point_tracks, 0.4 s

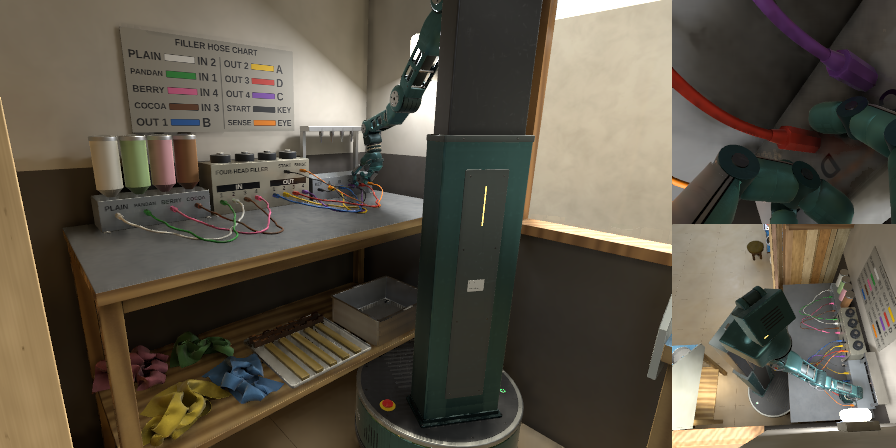R 117 -169 1641, -29 79 55, -59 -60 54, 41, tips 0 29 106, 23 13 150, -26 15 149. Base. Camera 298, 1 -97 -25
0: (371.7, 159.4, 1.576)
1: (366.7, 187.7, 1.625)
2: (357.7, 180.1, 1.658)
3: (0.000, 0.029, 0.106)
4: (0.023, 0.013, 0.150)
5: (-0.026, 0.015, 0.149)
base: (0.000, 0.000, 0.000)

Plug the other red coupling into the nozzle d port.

0: (371.4, 159.4, 1.578)
1: (365.7, 187.1, 1.630)
2: (358.1, 180.7, 1.657)
4: (0.021, 0.012, 0.150)
5: (-0.015, 0.009, 0.151)
